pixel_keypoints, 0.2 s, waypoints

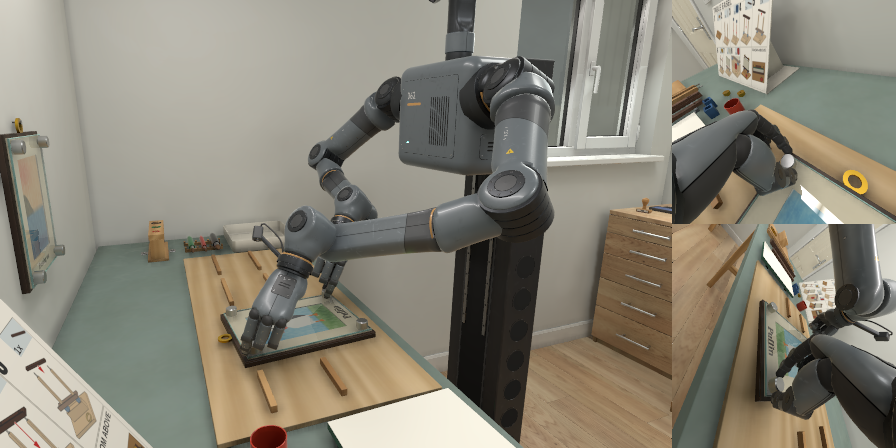R -23 147 1009, -36 92 17, -10 14 -99, 9, tips 17 29 123, 25 65 125, 6 44 75, -13 40 67. L -142 208 768, -33 88 34, 14 -32 94, 9, tips 17 -28 123, 25 -64 125, 6 -44 75, -13 -40 66. Base. Camera 425, 0 -97 -23

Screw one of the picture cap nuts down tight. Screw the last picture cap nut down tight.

R509524502490592496489596505t500504499i499493498m500500498r500500498 L440590504420671496417680507t500495499i499507498m500500498r500500499 B500500500
